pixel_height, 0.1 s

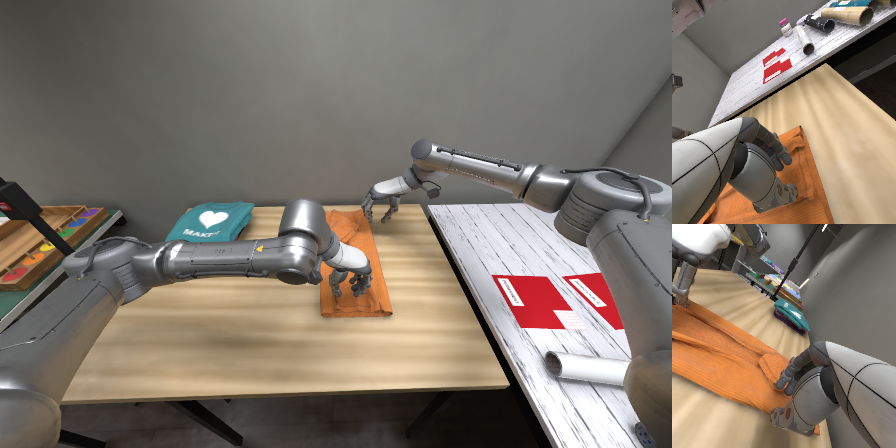R 130 483 596, -13 99 1, -98 -13 11, 26, tips 15 30 135, 25 72 135, 6 72 135, -11 72 131. L 27 497 337, -11 99 -2, -96 -11 -26, 26, tips 15 -30 134, 25 -72 135, 7 -72 135, -11 -72 131. Base. Camera 559, 0 65 76, 100 0 0

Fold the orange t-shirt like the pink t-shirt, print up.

R380219085499514498502t500500500i500501500m500501500r500500500 L343288068501488497501t500501500i500500500m500500500r500499500 B500500500
